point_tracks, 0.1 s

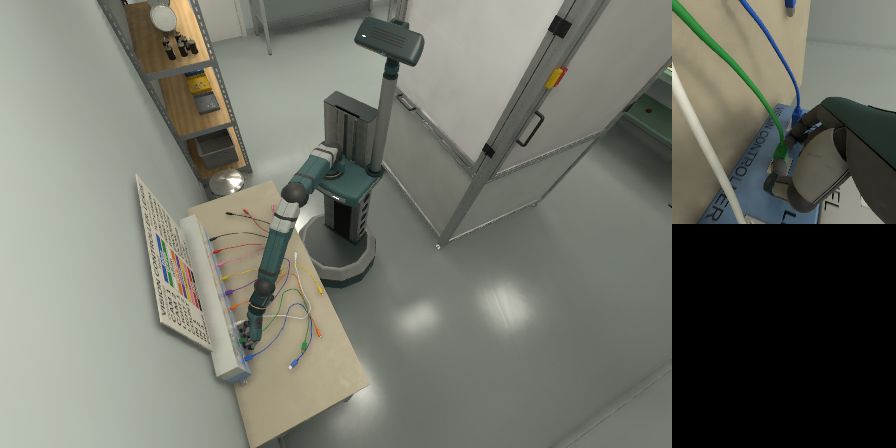R -360 448 1176, -72 60 35, 40 77 -49, 4, tips 19 33 107, 19 59 108, 6 45 63. Base. Camera 1283, 1 -54 -84
0: (260.7, 325.1, 1.134)
1: (239.9, 337.2, 1.182)
2: (241.5, 343.3, 1.170)
3: (0.019, 0.033, 0.107)
4: (0.019, 0.059, 0.108)
5: (0.006, 0.045, 0.063)
base: (0.000, 0.000, 0.000)

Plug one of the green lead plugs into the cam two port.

0: (258.7, 325.5, 1.134)
1: (238.0, 338.1, 1.181)
2: (239.3, 343.2, 1.171)
3: (0.020, 0.053, 0.095)
4: (0.022, 0.039, 0.095)
base: (0.000, 0.000, -0.001)
